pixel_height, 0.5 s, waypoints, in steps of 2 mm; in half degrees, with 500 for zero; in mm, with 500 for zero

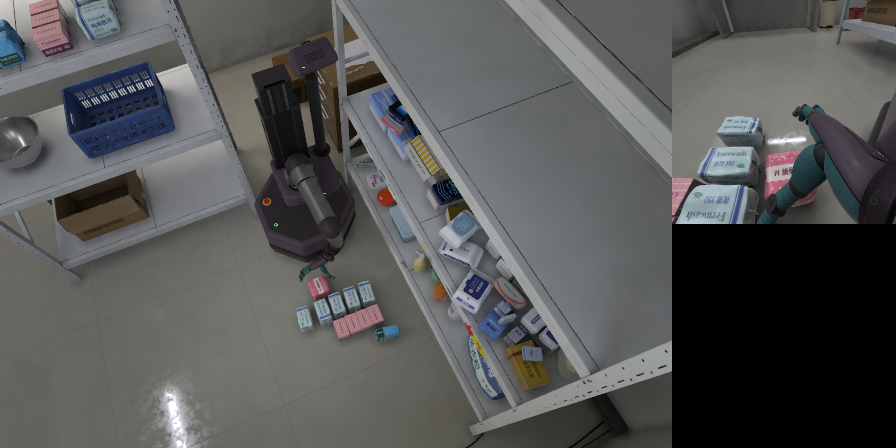R -226 2208 855, 3 78 -63, -100 0 -4, 96, tips 16 -36 106, 21 130 107, 4 131 108, -13 130 105, -30 123 86. Camera 2365, -5 88 47, 100 6 0

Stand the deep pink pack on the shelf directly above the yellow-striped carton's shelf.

R317284052501499500500t500507506i500496503m500496503r500496503l501499501
